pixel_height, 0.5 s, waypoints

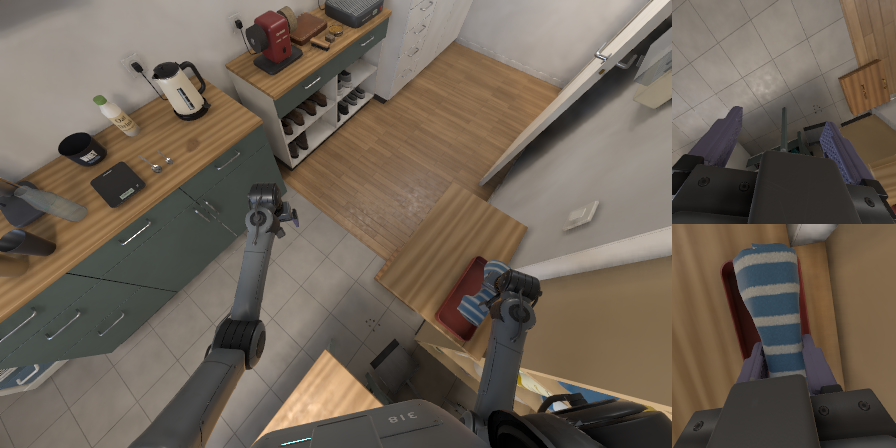R 538 792 98, 32 94 9, 73 -18 -66, 42. L -194 746 313, 0 100 0, 98 0 18, 94. Base. Camera 927, 0 92 39, 100 0 0

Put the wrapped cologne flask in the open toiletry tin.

R495296132498500498489 L281224181500500500500 B500500500
